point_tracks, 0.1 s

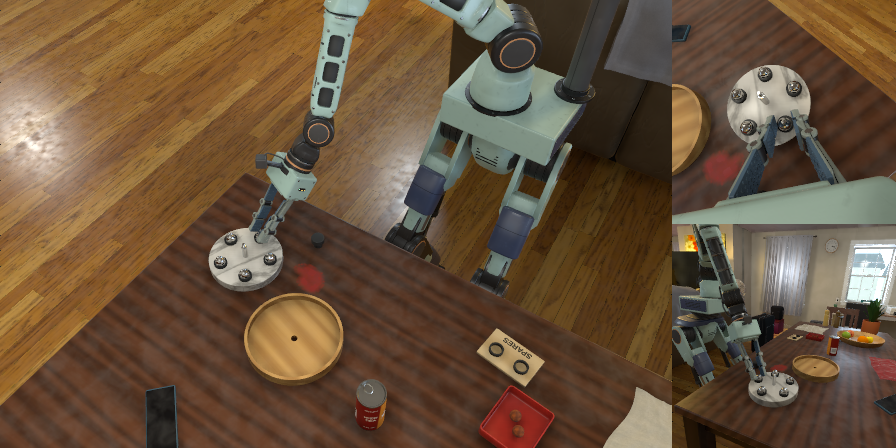R -170 11 1429, -48 76 44, -52 -65 56, 28. Camera 1147, -1 -65 -76
0: (283.7, 186.7, 1.376)
1: (265.0, 234.9, 1.416)
2: (255.6, 221.2, 1.443)

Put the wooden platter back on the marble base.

0: (283.5, 184.8, 1.372)
1: (264.8, 233.2, 1.412)
2: (255.4, 219.5, 1.438)
